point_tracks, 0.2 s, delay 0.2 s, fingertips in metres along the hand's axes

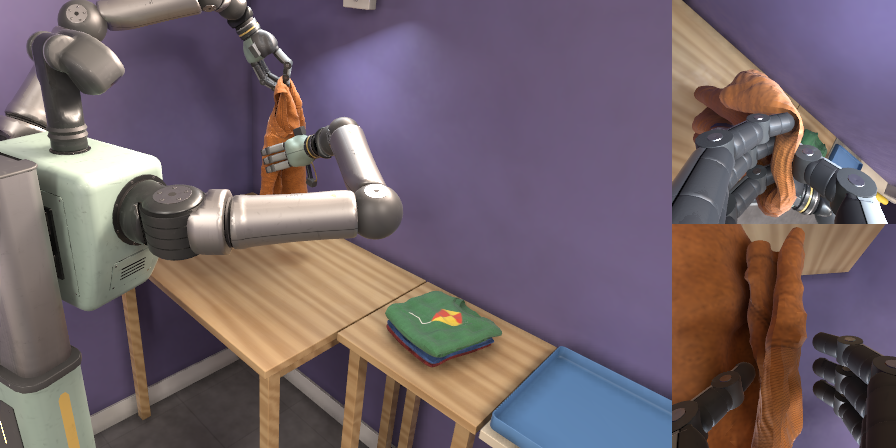R -157 -177 1382, -67 9 74, -70 27 -66, 48, tips 0 -34 145, 23 32 147, 0 32 147, -23 32 147. L -139 -379 1376, 52 71 48, 85 -35 -39, 0, tips 0 4 143, 23 -2 144, 0 -13 148, -23 -2 144. Base. Camera 788, 6 -90 -43
0: (304.7, 148.5, 1.294)
1: (286.5, 155.1, 1.405)
2: (267.1, 159.9, 1.360)
3 thumb: (0.000, -0.034, 0.145)
4 index: (0.023, 0.032, 0.147)
5 middle: (0.000, 0.032, 0.147)
6 ring: (-0.023, 0.032, 0.147)
10: (256.8, 42.5, 1.318)
11: (286.1, 80.2, 1.372)
12: (280.1, 83.6, 1.379)
13 thumb: (0.000, 0.004, 0.143)
14 index: (0.023, -0.002, 0.144)
15 middle: (0.000, -0.013, 0.148)
16 ring: (-0.023, -0.002, 0.144)
base: (0.000, 0.000, 0.000)

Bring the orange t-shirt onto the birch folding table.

0: (302.9, 149.0, 1.299)
1: (284.3, 155.7, 1.408)
2: (266.2, 160.1, 1.367)
3 thumb: (0.000, -0.030, 0.145)
4 index: (0.023, 0.029, 0.147)
5 middle: (0.000, 0.029, 0.147)
6 ring: (-0.023, 0.029, 0.147)
10: (256.7, 42.4, 1.318)
11: (286.1, 80.0, 1.372)
12: (280.0, 83.5, 1.379)
13 thumb: (0.000, -0.004, 0.138)
14 index: (0.023, -0.001, 0.144)
15 middle: (0.000, 0.000, 0.144)
